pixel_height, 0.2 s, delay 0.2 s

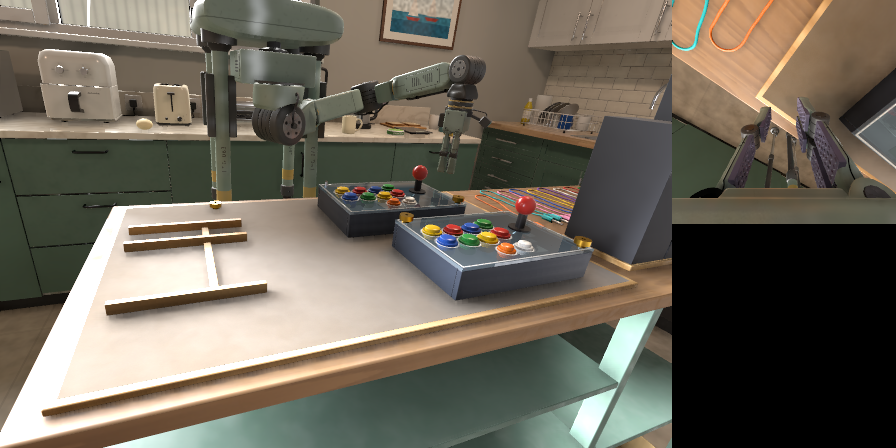R 333 206 1007, 0 100 0, -51 0 -86, 33. Base. Camera 305, 3 38 93, 100 -8 0

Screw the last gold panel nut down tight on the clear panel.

R437164101 B500500500
